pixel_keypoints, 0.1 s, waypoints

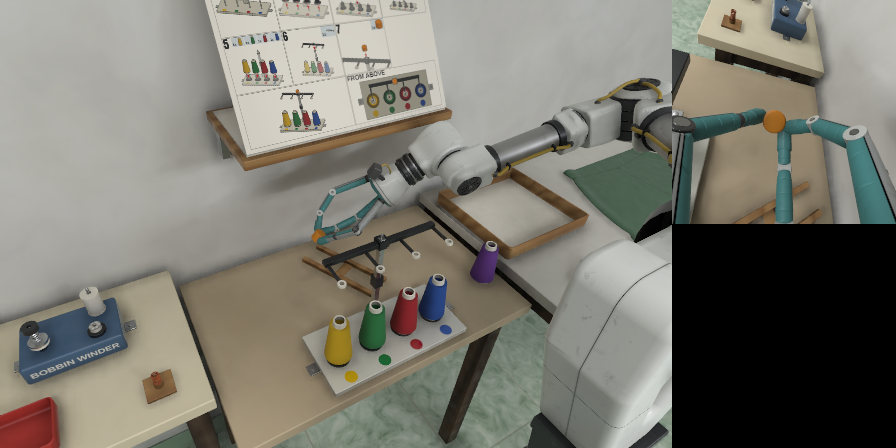R -32 15 894, -80 55 25, -17 -60 78, 10, tips 0 -28 199, 2 3 198, -3 2 199. Camera 787, 2 -78 -63

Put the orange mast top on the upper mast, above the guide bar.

R563415413527496427520483427t500513497i491490495m509489495
